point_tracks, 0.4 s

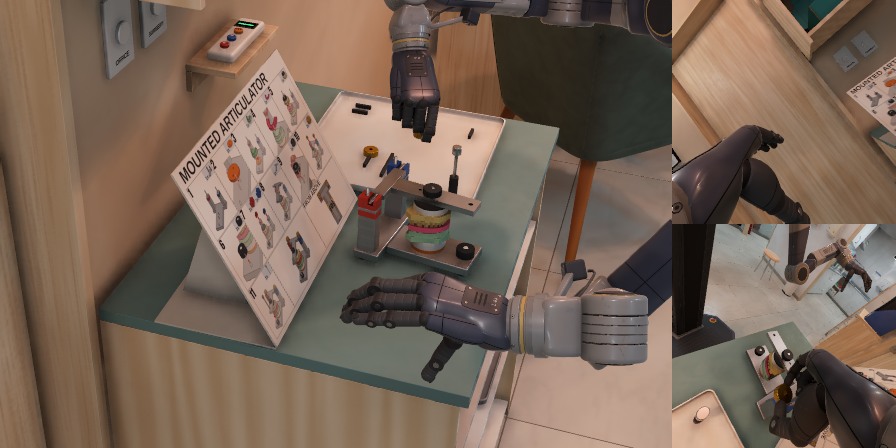R 139 -144 1827, -2 83 56, 12 56 -82, 13, tips 17 27 107, 17 64 108, 7 45 63, -10 43 56, -22 41 51. L 63 123 1212, -67 50 55, 70 68 23, 96, tips 15 12 123, 21 -106 124, 4 -106 125, -13 -107 122, -28 -104 102. Base. Camera 1054, 3 -83 -56
0: (425.2, 68.3, 1.760)
1: (418.4, 129.9, 1.841)
2: (422.2, 139.9, 1.814)
3: (0.017, 0.027, 0.107)
4: (0.017, 0.064, 0.108)
5: (0.007, 0.045, 0.063)
6: (-0.010, 0.043, 0.056)
7: (-0.022, 0.041, 0.051)
10: (474.5, 283.6, 1.147)
11: (429.3, 370.9, 1.226)
12: (355.7, 300.7, 1.199)
13: (0.015, 0.012, 0.123)
14: (0.021, -0.106, 0.124)
15: (0.004, -0.106, 0.125)
16: (-0.013, -0.107, 0.122)
17: (-0.028, -0.104, 0.102)
base: (0.000, 0.000, 0.000)

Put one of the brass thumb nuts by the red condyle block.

0: (389.9, 92.5, 1.693)
1: (383.5, 157.5, 1.768)
2: (387.2, 163.9, 1.752)
3: (0.018, 0.032, 0.104)
4: (0.019, 0.057, 0.106)
6: (-0.010, 0.044, 0.055)
7: (-0.021, 0.041, 0.052)
10: (474.6, 284.0, 1.146)
11: (429.3, 371.2, 1.225)
12: (355.7, 301.0, 1.199)
